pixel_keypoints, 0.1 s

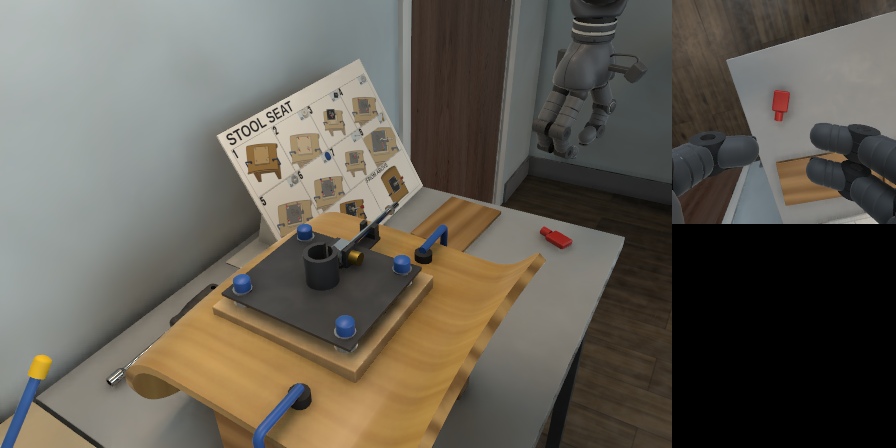R 390 -125 949, 6 85 53, -80 36 -49, 38, tips 0 -31 159, 15 29 160, -15 29 160. Base. Camera 625, -7 -84 -54

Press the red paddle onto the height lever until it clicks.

R742325533740418530720433535t500500500i500500500m500500500 B500500500
